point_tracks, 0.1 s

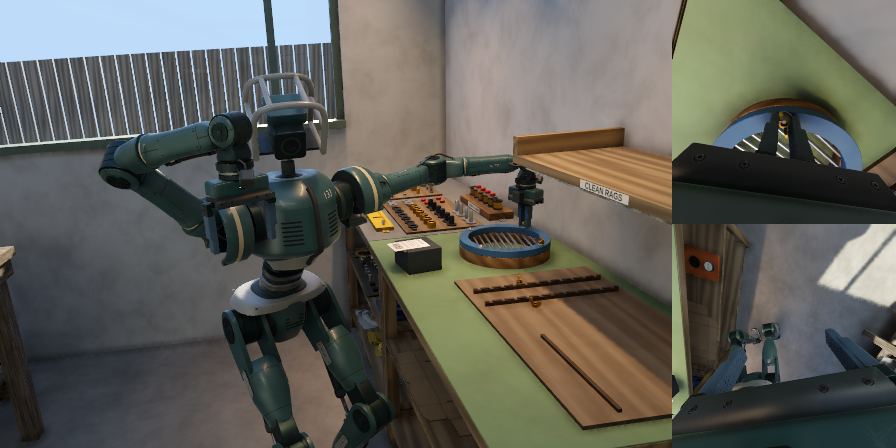R -176 30 1031, 7 96 28, -80 22 -56, 110. L 633 -4 1811, 7 96 28, 48 22 -85, 15. Base. Camera 623, -7 -96 -28
0: (235.5, 177.0, 0.997)
1: (272.4, 230.9, 1.067)
2: (211.3, 246.9, 0.995)
10: (524.8, 186.8, 1.778)
11: (527.8, 222.8, 1.797)
12: (519.8, 220.6, 1.826)
base: (0.000, 0.000, 0.000)

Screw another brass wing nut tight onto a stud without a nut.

0: (235.5, 176.9, 0.997)
1: (272.4, 230.8, 1.067)
2: (211.3, 246.8, 0.995)
10: (524.9, 186.8, 1.778)
11: (525.5, 222.5, 1.802)
12: (522.0, 220.9, 1.821)
